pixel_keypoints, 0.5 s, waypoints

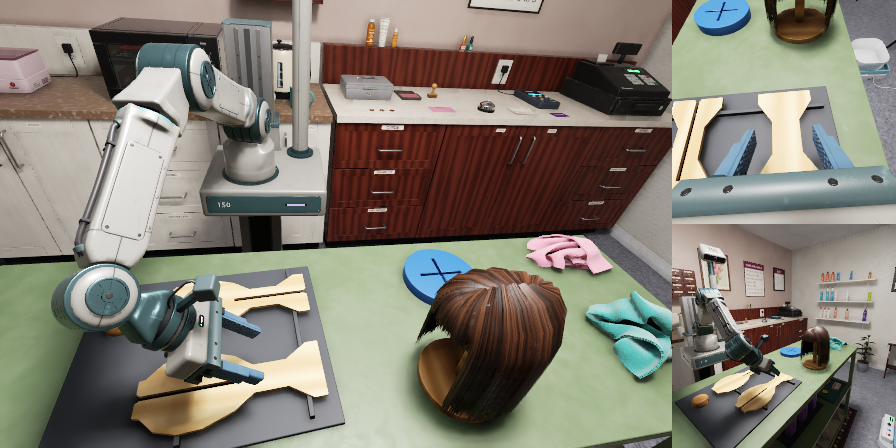R -126 195 509, 63 50 60, 24 61 -76, 66. Base. Camera 1389, 8 -79 -60

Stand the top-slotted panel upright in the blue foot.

R367693597427688578430763588
